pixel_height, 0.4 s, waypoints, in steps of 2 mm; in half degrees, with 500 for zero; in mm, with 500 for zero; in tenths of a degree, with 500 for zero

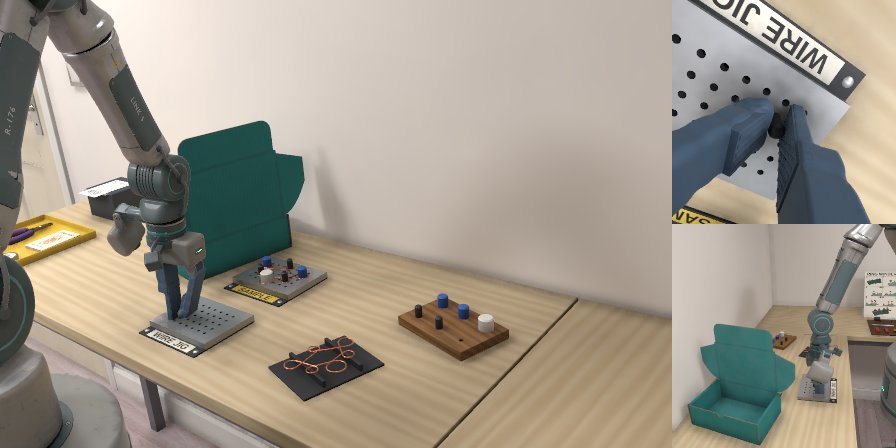R -329 546 1068, -6 100 3, -91 -7 40, 10. Base. Camera 1372, -3 36 93, 100 9 0

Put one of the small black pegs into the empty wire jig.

R176310413500500500516 B500500500
